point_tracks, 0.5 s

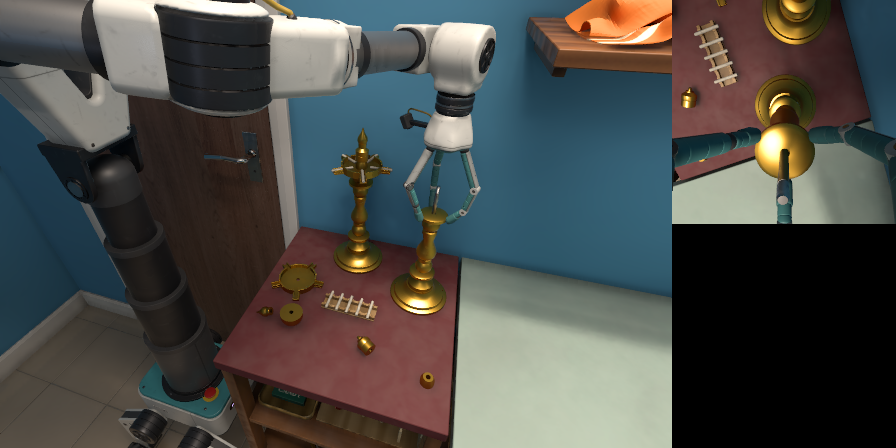R 195 -22 695, 1 81 59, 93 -23 30, 50, tips 0 -30 199, 27 16 199, -27 16 199. Camera 638, -1 -80 -60
0: (443.1, 156.5, 0.625)
1: (417.7, 215.9, 0.685)
2: (447.1, 208.3, 0.706)
3: (0.000, -0.030, 0.199)
4: (0.027, 0.016, 0.199)
5: (-0.027, 0.016, 0.199)

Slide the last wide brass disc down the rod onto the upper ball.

0: (440.9, 150.5, 0.618)
1: (414.8, 211.3, 0.677)
2: (445.7, 203.4, 0.699)
3: (0.000, -0.033, 0.199)
4: (0.028, 0.016, 0.199)
5: (-0.029, 0.017, 0.199)
